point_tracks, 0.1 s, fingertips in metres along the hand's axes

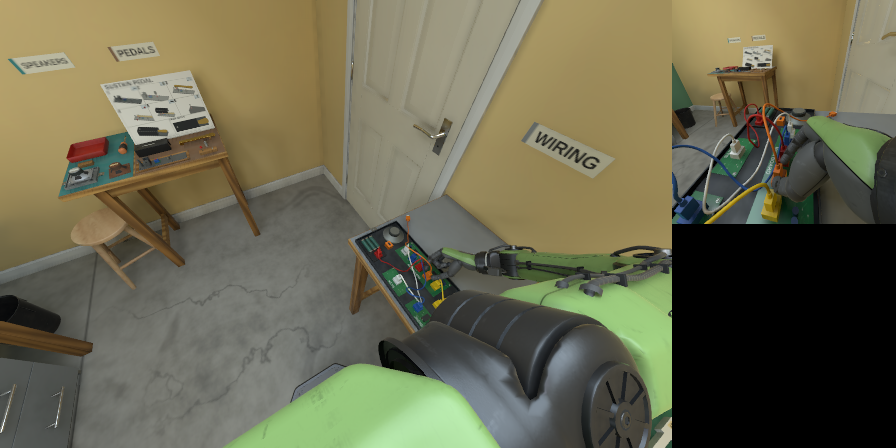R 311 158 731, -55 68 49, -41 -73 54, 10, tips 15 30 123, 15 67 125, 7 43 70, -10 40 64. Base. Head -29 52. Camera 709, 0 -62 -78
0: (460.6, 248.6, 0.672)
1: (433.2, 275.3, 0.723)
2: (427.4, 267.7, 0.739)
3 thumb: (0.015, 0.030, 0.123)
4 index: (0.015, 0.067, 0.125)
5 middle: (0.007, 0.043, 0.070)
6 ring: (-0.010, 0.040, 0.064)
base: (0.000, 0.000, 0.000)
head: (-0.500, 0.899)

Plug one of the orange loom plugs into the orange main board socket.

0: (462.6, 247.4, 0.669)
1: (435.6, 275.5, 0.716)
2: (428.1, 265.9, 0.736)
3 thumb: (0.014, 0.023, 0.125)
5 middle: (0.007, 0.043, 0.072)
6 ring: (-0.010, 0.041, 0.066)
base: (0.000, 0.000, -0.001)
